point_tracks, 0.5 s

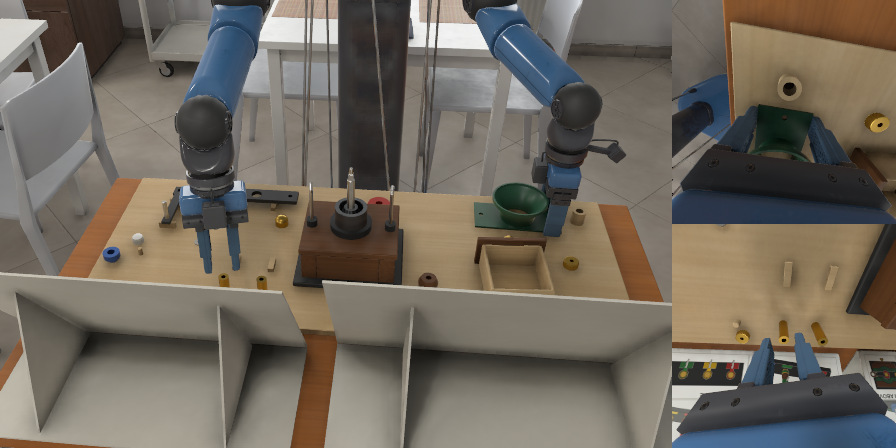R -176 57 1053, 4 89 45, 99 -10 13, 31. L 387 -15 1234, 1 78 63, -13 62 -77, 72. Base. Camera 787, 0 -78 -63
0: (211.6, 189.1, 0.999)
1: (204.0, 262.1, 1.050)
2: (237.3, 258.4, 1.056)
10: (562.6, 159.1, 1.159)
11: (551.9, 230.7, 1.199)
12: (546.5, 199.6, 1.269)
base: (0.000, 0.000, 0.000)

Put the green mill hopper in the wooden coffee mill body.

0: (211.7, 189.4, 0.999)
1: (204.1, 262.4, 1.050)
2: (237.5, 258.7, 1.056)
10: (558.7, 129.1, 1.110)
11: (548.1, 204.2, 1.147)
12: (542.7, 178.6, 1.213)
